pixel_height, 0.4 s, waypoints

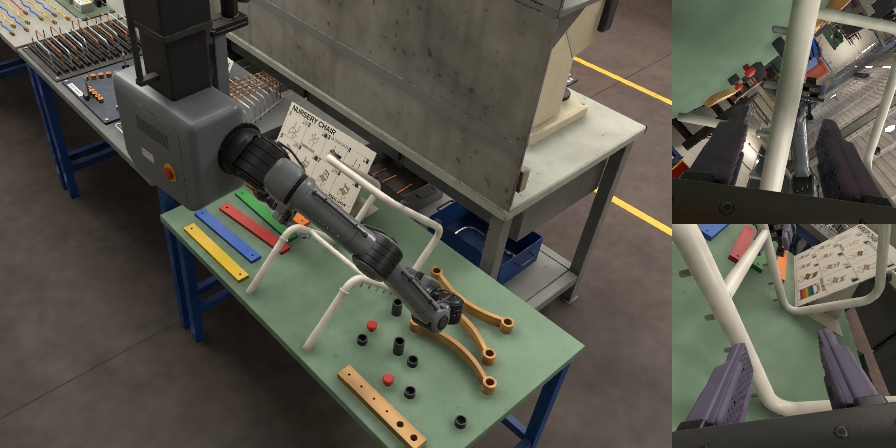R 229 1442 1416, -57 24 78, 47 -69 55, 56. L -41 1484 1672, 71 18 -68, 56 -73 39, 56. Base. Camera 1593, 2 66 75, 100 -3 0

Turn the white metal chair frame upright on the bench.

R382288108508501500500 L307226109 B500500500
